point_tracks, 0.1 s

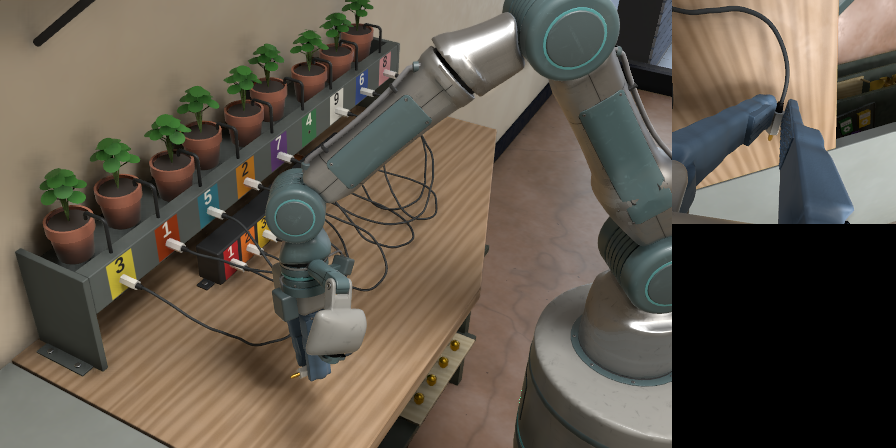R -26 199 1118, 9 90 44, 50 34 -80, 11. Base. Camera 886, 1 -81 -58
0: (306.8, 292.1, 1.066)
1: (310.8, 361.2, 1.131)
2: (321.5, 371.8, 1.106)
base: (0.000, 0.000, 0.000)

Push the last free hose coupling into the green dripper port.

0: (348.3, 267.3, 1.096)
1: (351.8, 338.6, 1.154)
2: (357.0, 345.5, 1.137)
